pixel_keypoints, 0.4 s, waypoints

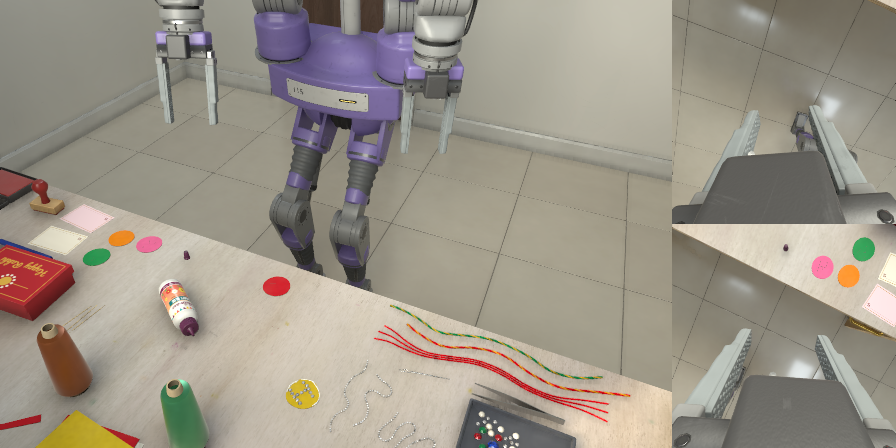R -249 -185 898, -2 92 39, -100 -5 6, 66. L 142 -128 845, -1 79 62, -100 0 -1, 50. Camera 598, 1 -79 -61

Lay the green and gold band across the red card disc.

R329284504361392488311395464 L590344456566454450597442470
